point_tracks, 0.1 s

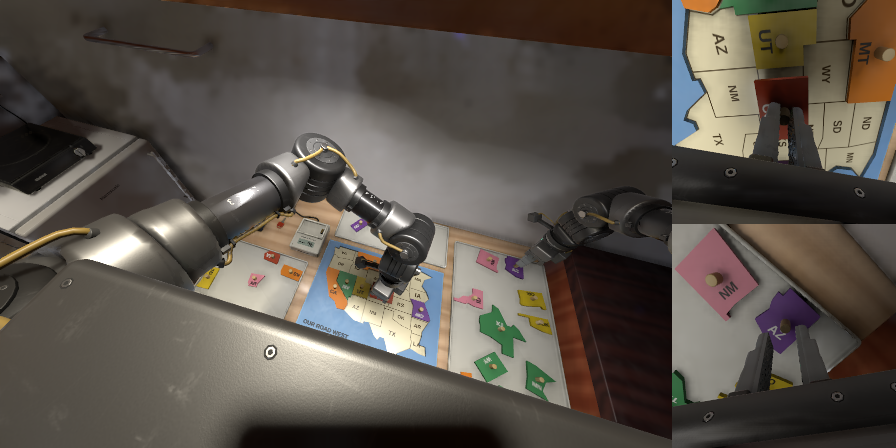R 608 118 723, -1 55 83, 84 -45 30, 24. L 141 199 670, 0 55 83, 60 -67 44, 10. Base. Camera 727, 0 -56 -83
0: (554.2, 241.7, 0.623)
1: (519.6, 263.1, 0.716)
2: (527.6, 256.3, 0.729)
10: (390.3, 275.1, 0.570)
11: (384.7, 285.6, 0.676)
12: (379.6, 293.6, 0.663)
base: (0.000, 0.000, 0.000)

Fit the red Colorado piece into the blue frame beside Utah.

0: (553.7, 241.9, 0.625)
1: (519.6, 263.3, 0.718)
2: (527.7, 256.4, 0.732)
10: (390.1, 274.8, 0.570)
11: (383.8, 286.6, 0.674)
12: (380.4, 292.0, 0.665)
